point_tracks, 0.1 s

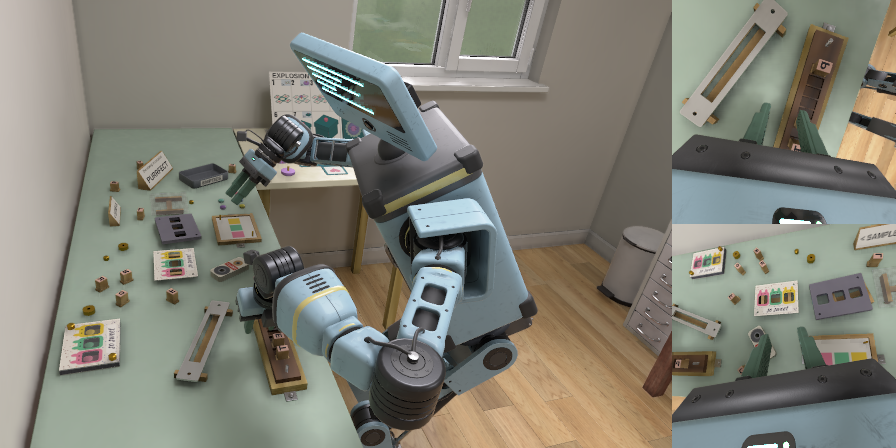R -264 -73 1381, -65 76 5, -46 -45 77, 38. L -157 207 1092, -27 61 75, 92 -8 39, 38. Base. Camera 803, 10 -87 -48
0: (262.7, 159.2, 1.374)
1: (236.6, 199.3, 1.359)
2: (229.6, 190.3, 1.403)
10: (268.8, 294.2, 1.003)
11: (272.2, 321.9, 1.104)
12: (244.8, 326.2, 1.081)
base: (0.000, 0.000, 0.000)

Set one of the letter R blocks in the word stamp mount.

0: (273.3, 179.5, 1.337)
1: (241.7, 217.1, 1.337)
2: (241.1, 207.2, 1.388)
10: (249.2, 285.0, 1.026)
11: (250.4, 310.5, 1.129)
12: (223.8, 315.3, 1.103)
